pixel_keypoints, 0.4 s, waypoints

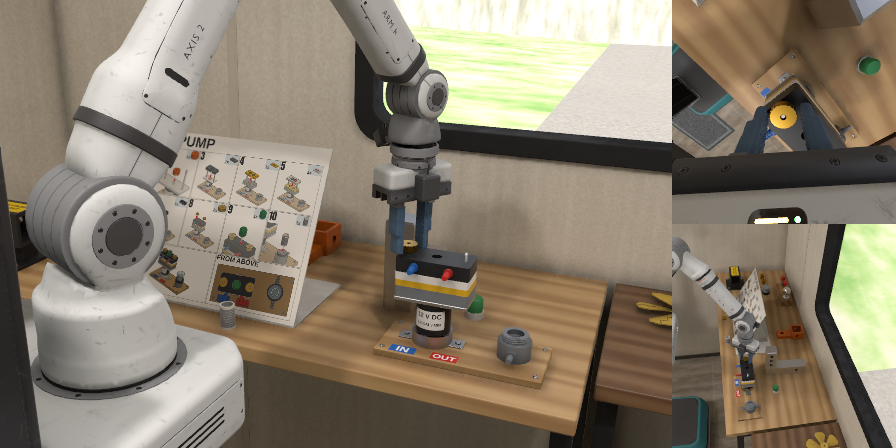R 110 28 1144, -2 94 33, 85 -16 51, 35. Base. Camera 566, 1 -94 -33

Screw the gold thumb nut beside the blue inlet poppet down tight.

R575410501571536490572517510 B500500500
